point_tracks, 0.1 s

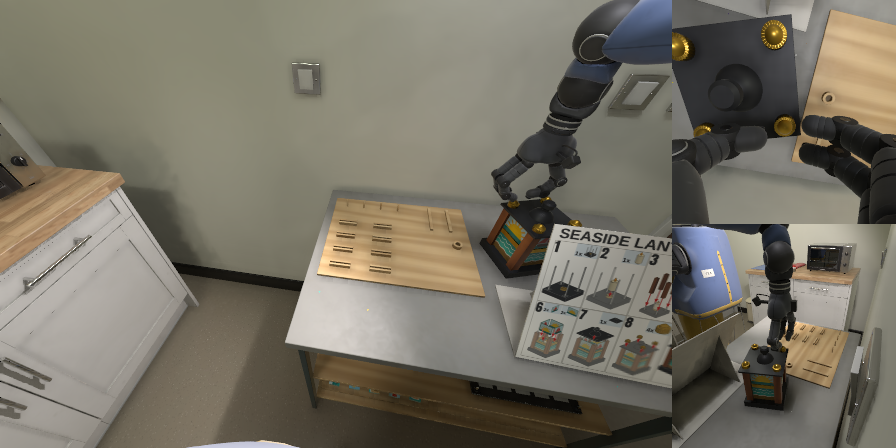R 476 -71 683, -1 74 68, -100 -2 2, 31, tips 0 -28 158, 15 26 160, -15 26 160. Base. Camera 610, -1 -74 -68
0: (542.6, 153.4, 0.602)
1: (527.6, 195.8, 0.682)
2: (507.8, 195.4, 0.683)
3: (0.000, -0.028, 0.158)
4: (0.015, 0.026, 0.160)
5: (-0.015, 0.026, 0.160)
base: (0.000, 0.000, 0.000)

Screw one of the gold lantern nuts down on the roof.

0: (550.8, 138.8, 0.579)
1: (534.4, 184.5, 0.659)
2: (513.6, 184.1, 0.660)
5: (-0.015, 0.027, 0.160)
